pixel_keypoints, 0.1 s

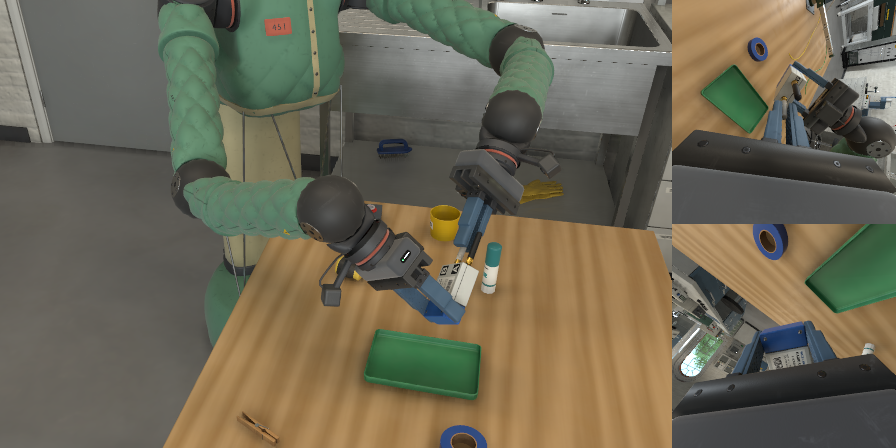R 143 119 908, 72 66 19, -36 13 92, 54. L 186 25 954, -39 88 -28, -68 -48 -55, 7. Camera 747, 0 -84 -54

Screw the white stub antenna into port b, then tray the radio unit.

R543542500616628505593629495 L655417501624518502633529498
